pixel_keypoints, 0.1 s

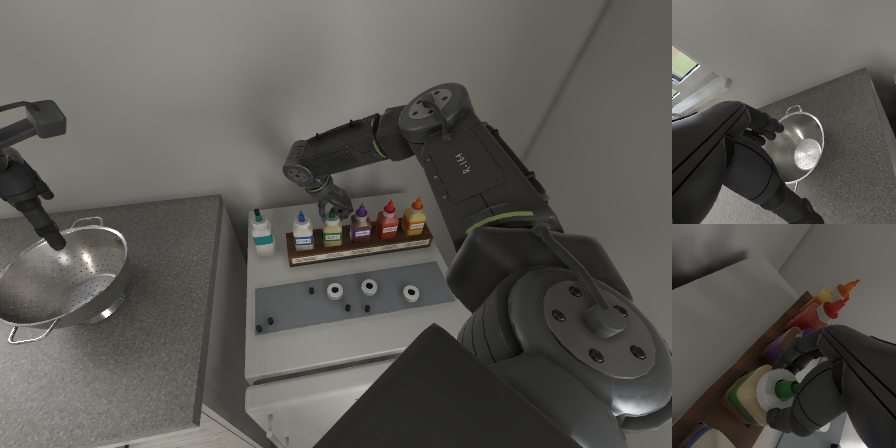R -11 -21 778, -17 70 70, 95 -8 31, 32, tips 6 17 103, 22 60 105, 6 63 105, -8 36 47, -18 35 43. L -327 -9 339, 0 68 73, 67 55 -51, 81, tips 13 10 103, 18 -89 104, 3 -90 105, -11 -90 102, -24 -88 86. Base. Head -42 47. Camera 691, 0 -68 -73

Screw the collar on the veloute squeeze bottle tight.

R503432498488488501501487494t514524494i497489497m499487496r500500500l500500500 L125337497220526498204454498 B500500500 E500499
